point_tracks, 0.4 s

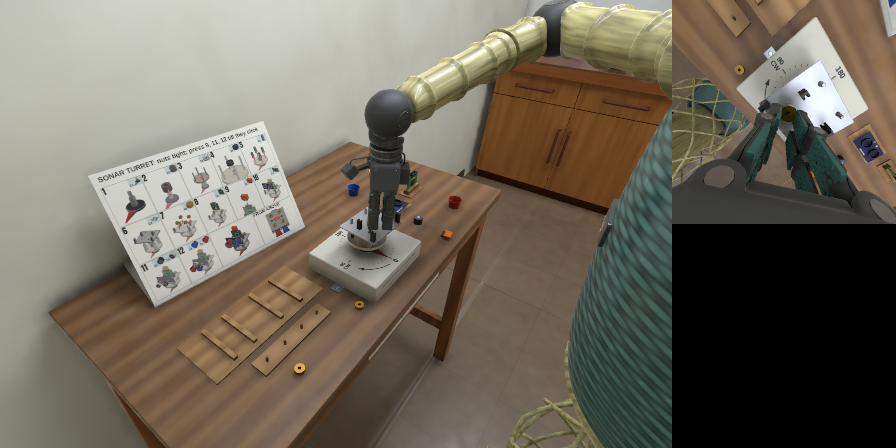R 95 -12 839, 0 80 60, 5 -59 80, 18. Base. Camera 648, 0 -81 -59
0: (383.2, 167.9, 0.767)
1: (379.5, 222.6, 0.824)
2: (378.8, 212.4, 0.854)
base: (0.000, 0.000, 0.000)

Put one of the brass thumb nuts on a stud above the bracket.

0: (383.2, 169.8, 0.771)
1: (378.2, 221.8, 0.834)
2: (377.8, 216.5, 0.850)
